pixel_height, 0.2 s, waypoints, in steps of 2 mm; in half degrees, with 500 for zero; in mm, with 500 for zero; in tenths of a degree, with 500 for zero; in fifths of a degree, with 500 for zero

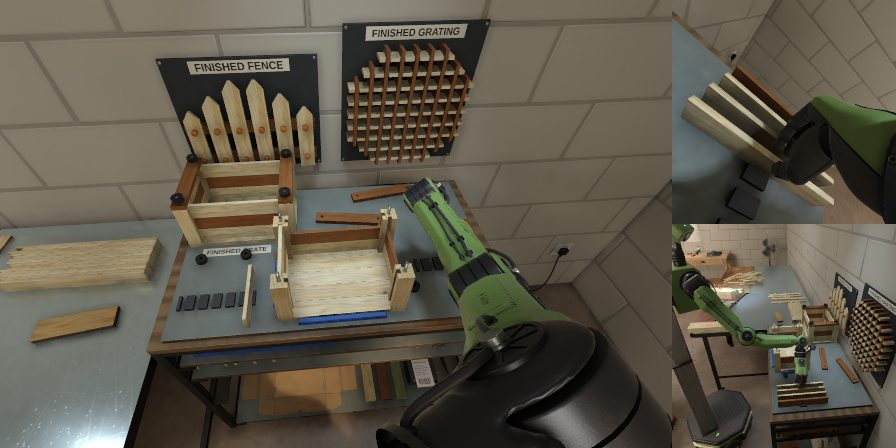R 307 685 542, 3 99 -15, 100 -2 9, 14, tips 15 32 125, 24 61 125, 6 62 125, -10 40 66. Base. Head -35 47. Camera 1603, 0 73 68, 100 0 0

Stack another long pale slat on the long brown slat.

R447251455500500501500t500500500i500500500m500500500r500500499 B500500500
